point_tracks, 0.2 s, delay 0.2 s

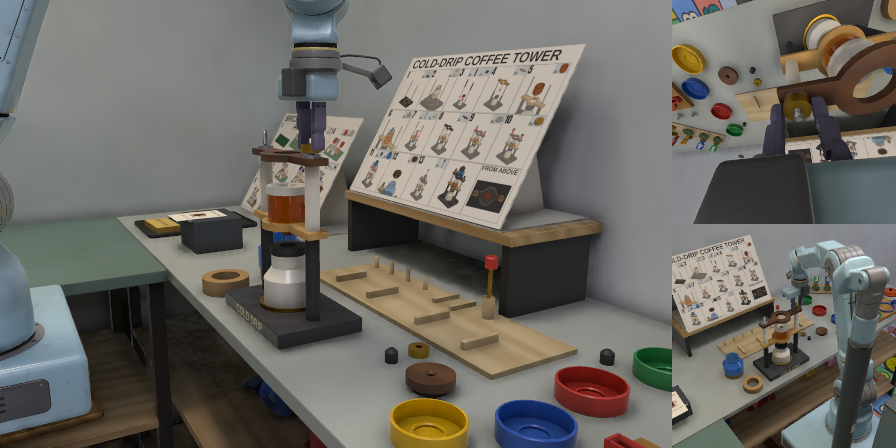R -27 -111 806, 0 98 21, -50 -18 84, 28. Camera 1146, 0 -98 -21
0: (314.5, 47.3, 0.781)
1: (323.7, 141.5, 0.785)
2: (306.7, 139.2, 0.826)

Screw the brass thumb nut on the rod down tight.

0: (310.8, 48.2, 0.781)
1: (314.8, 142.2, 0.787)
2: (309.4, 140.0, 0.825)
